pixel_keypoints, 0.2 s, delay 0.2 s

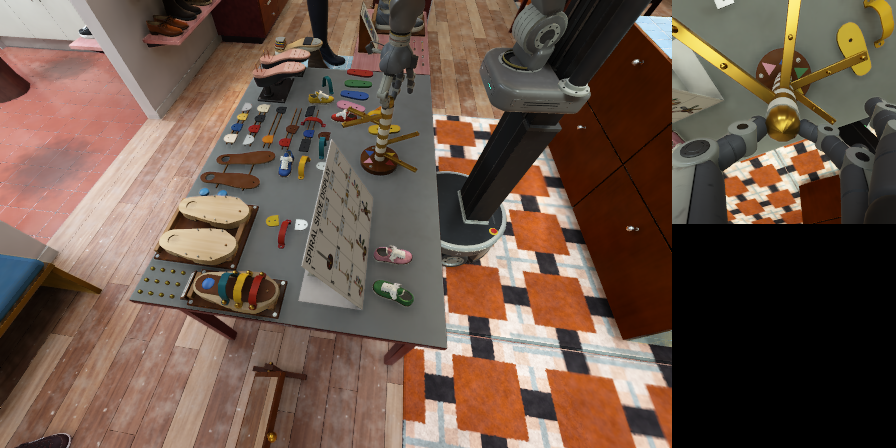R 183 -424 947, 1 55 84, 57 -69 44, 30, tips 0 -29 175, 30 95 176, 0 24 177, -30 94 177. Base. Camera 858, -1 -55 -84

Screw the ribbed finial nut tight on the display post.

R558257500548314506556309495t500528489i500500500m500458478r500500500 B500500500
